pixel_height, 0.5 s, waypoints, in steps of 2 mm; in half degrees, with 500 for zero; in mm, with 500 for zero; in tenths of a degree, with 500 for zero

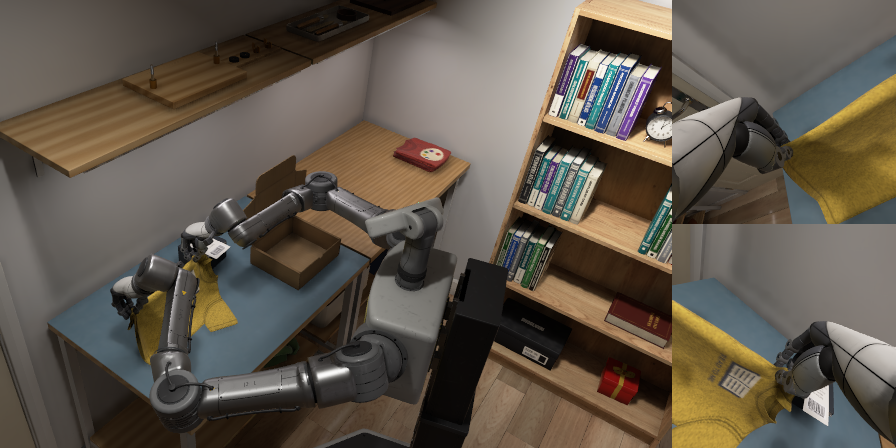R -299 1227 1390, 0 100 0, -88 0 47, 0, tips 19 51 131, 28 63 135, 6 61 135, -11 57 131. L -420 1226 1158, 0 100 -1, 89 0 -46, 0, tips 19 -50 131, 21 -64 136, 6 -59 135, -11 -55 131. Base. Camera 2161, 6 60 80, 99 -10 0

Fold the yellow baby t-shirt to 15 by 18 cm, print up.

R190244491502499503500t503525486i494481491m500490495r500500500 L126296491503500503500t503474486i501524489m500510495r500500500 B500500500
